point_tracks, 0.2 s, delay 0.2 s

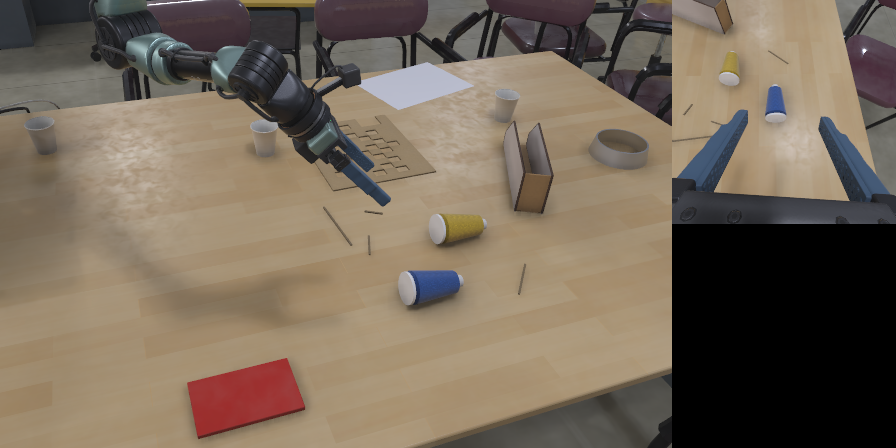R 55 -66 921, 63 51 59, 21 61 -76, 80. Camera 784, 3 -80 -60
0: (320.2, 130.4, 0.851)
1: (363.7, 160.8, 0.959)
2: (381.3, 198.3, 0.883)

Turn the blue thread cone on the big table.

0: (383.3, 128.2, 0.884)
1: (417.1, 153.9, 0.995)
2: (444.3, 187.9, 0.921)
